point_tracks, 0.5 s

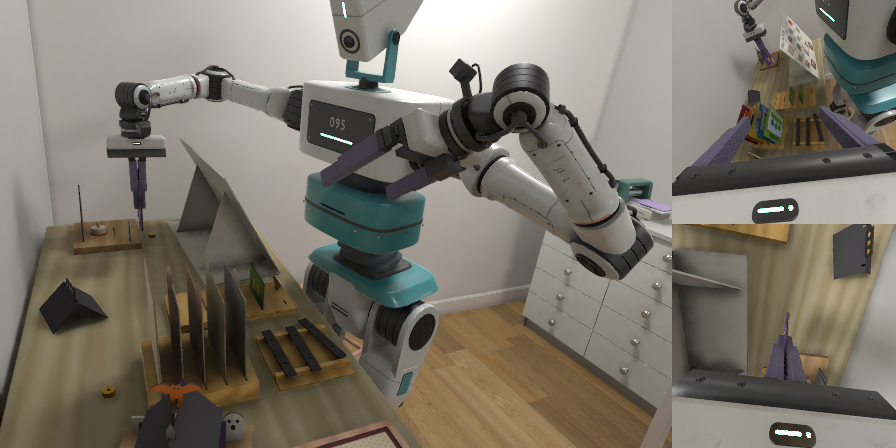R -489 -52 1172, -6 95 29, -89 8 -45, 3. L 42 -60 715, -65 32 68, 74 10 66, 128. Base. Camera 1398, 10 -93 -36
0: (135.7, 154.2, 1.137)
1: (143.5, 201.9, 1.177)
2: (133.7, 202.4, 1.167)
10: (424.4, 149.3, 0.632)
11: (394.5, 190.6, 0.764)
12: (325.6, 174.8, 0.666)
base: (0.000, 0.000, 0.000)

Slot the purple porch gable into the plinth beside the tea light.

0: (114.3, 145.1, 1.216)
1: (121.5, 190.0, 1.257)
2: (113.3, 190.4, 1.248)
